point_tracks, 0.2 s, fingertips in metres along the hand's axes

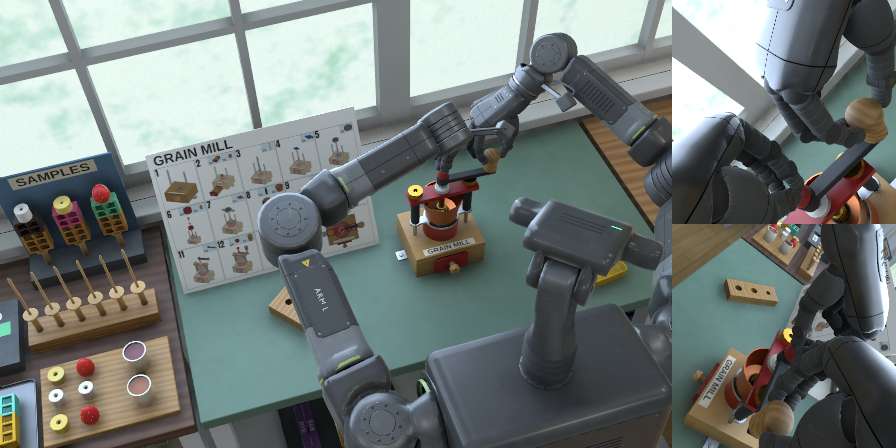R 290 -131 1573, 5 68 73, -97 21 -13, 22, tips 16 25 124, 23 62 125, 7 62 125, -10 43 56, -22 42 51. L 202 -109 1563, 7 63 77, 1 77 -63, 0, tips 14 -42 124, 24 -51 125, 6 -48 123, -10 -41 61, -21 -40 55. Base. Camera 1387, -7 -64 -77
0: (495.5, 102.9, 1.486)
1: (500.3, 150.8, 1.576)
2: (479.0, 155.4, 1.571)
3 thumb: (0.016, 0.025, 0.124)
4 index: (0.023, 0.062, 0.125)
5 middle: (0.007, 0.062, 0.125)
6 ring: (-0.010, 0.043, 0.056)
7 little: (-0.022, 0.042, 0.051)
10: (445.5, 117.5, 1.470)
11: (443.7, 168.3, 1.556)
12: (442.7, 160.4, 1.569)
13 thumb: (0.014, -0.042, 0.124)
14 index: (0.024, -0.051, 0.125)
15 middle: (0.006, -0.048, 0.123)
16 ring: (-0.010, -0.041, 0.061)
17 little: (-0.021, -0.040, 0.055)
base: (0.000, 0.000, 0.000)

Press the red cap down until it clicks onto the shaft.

0: (495.3, 102.2, 1.487)
1: (496.2, 151.0, 1.577)
2: (482.6, 153.9, 1.573)
3 thumb: (0.020, 0.054, 0.115)
4 index: (0.020, 0.042, 0.117)
5 middle: (0.006, 0.053, 0.121)
6 ring: (-0.011, 0.043, 0.056)
7 little: (-0.021, 0.041, 0.051)
10: (445.3, 113.9, 1.467)
11: (443.4, 165.3, 1.553)
12: (442.4, 157.6, 1.565)
13 thumb: (0.015, -0.049, 0.122)
14 index: (0.023, -0.048, 0.124)
15 middle: (0.006, -0.048, 0.124)
17 little: (-0.021, -0.040, 0.056)
